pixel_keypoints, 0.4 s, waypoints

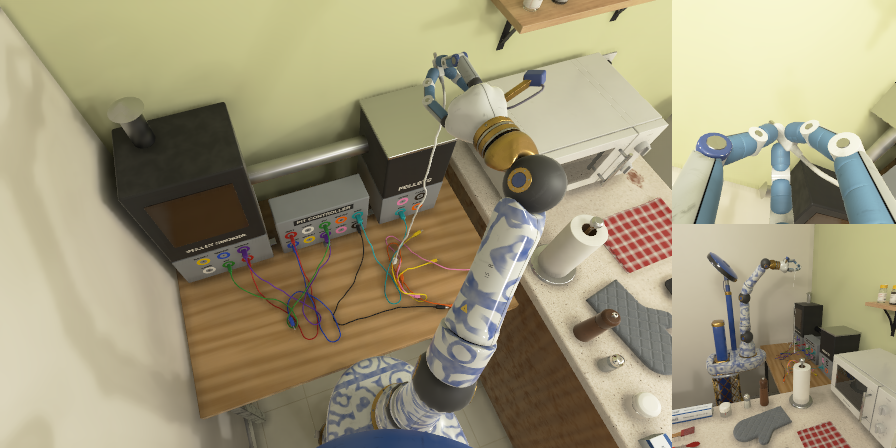R 169 -243 673, -33 -77 55, 5 57 82, 9, tips 0 -15 147, 12 2 146, -10 2 145. Base. Camera 1335, -1 -49 -87

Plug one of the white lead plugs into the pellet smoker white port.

R642343500605265506602280494t500500500i484499492m517498491 B500500500
